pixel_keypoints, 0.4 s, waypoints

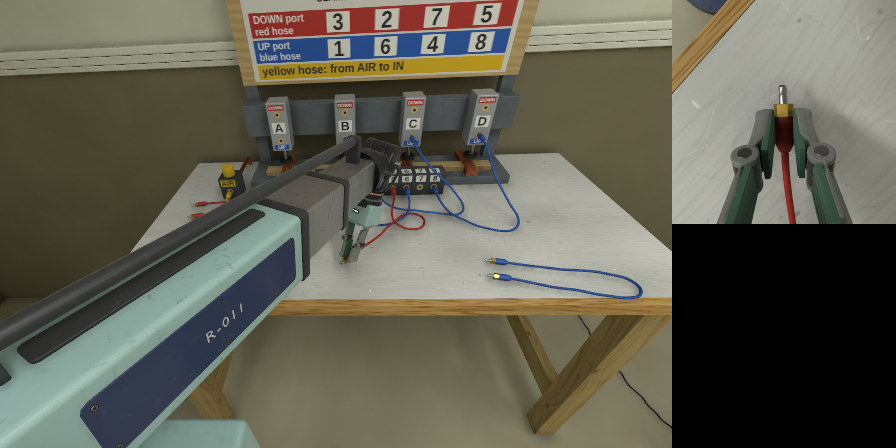R 32 68 739, -26 90 35, -69 -42 58, 13. Base. Camera 563, -5 -78 -62

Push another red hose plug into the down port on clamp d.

R558412431536487461533479456 B500500500
